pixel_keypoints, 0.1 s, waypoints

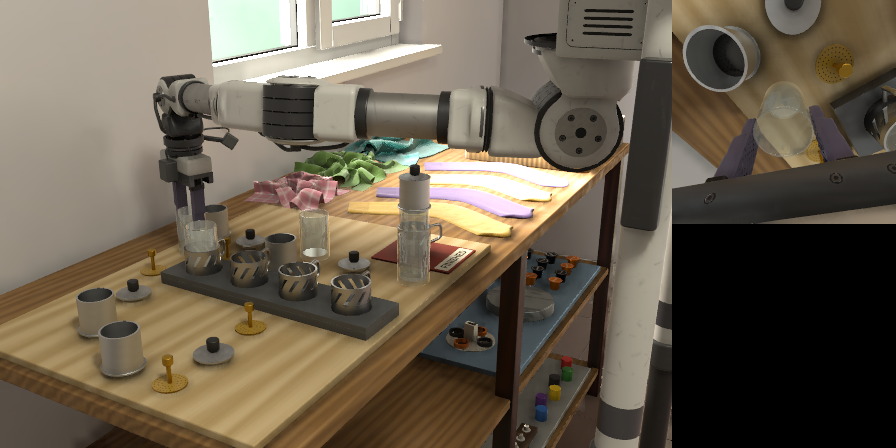R -263 -12 1428, 2 94 33, 61 25 -75, 53. Base. Camera 540, -2 -94 -33

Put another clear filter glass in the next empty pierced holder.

R350352482348445481365457484 B500500500
